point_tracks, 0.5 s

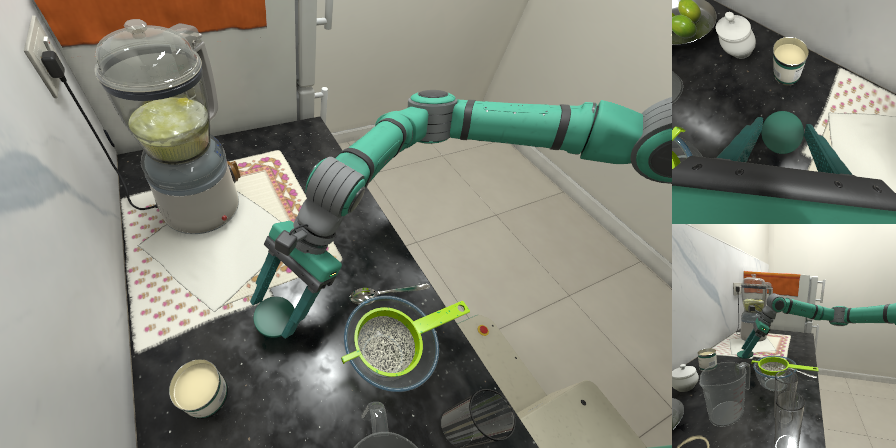R -116 165 621, -42 81 41, -73 -57 38, 78. Camera 668, 7 -62 -78
0: (296.6, 263.0, 0.572)
1: (290.1, 330.5, 0.603)
2: (255.5, 295.0, 0.640)

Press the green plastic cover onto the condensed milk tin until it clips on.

0: (270.0, 273.0, 0.498)
1: (257.8, 346.3, 0.531)
2: (228.4, 306.1, 0.568)
